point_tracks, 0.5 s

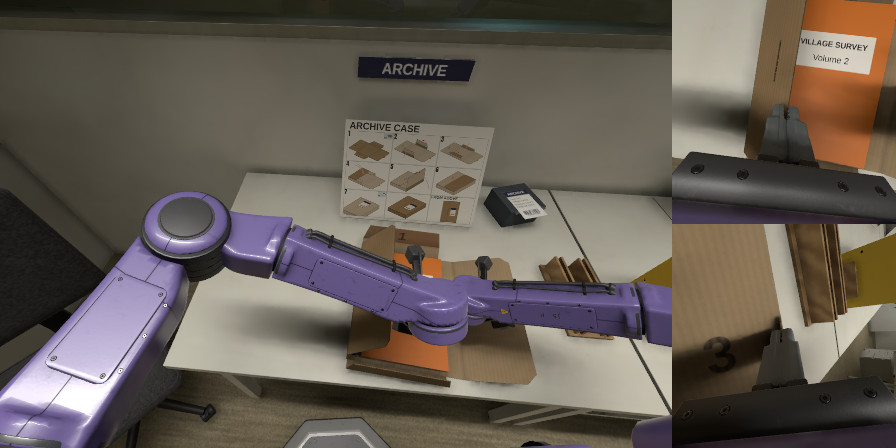R 420 200 668, 79 26 56, 61 -42 -67, 0. L 116 165 599, -11 23 97, 97 25 5, 4. Base. Head -2 50. Camera 716, 0 -64 -77
0: (490.6, 303.5, 0.601)
1: (511.3, 310.1, 0.675)
2: (520.3, 308.2, 0.661)
10: (411.9, 305.3, 0.483)
11: (396.2, 303.9, 0.599)
12: (385.1, 301.1, 0.598)
base: (0.000, 0.000, 0.000)
head: (-0.042, 0.879)

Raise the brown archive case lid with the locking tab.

0: (452.4, 276.1, 0.548)
1: (485.6, 285.3, 0.612)
2: (494.2, 282.2, 0.598)
10: (346.0, 289.4, 0.475)
11: (356.7, 292.8, 0.589)
12: (337.1, 289.5, 0.593)
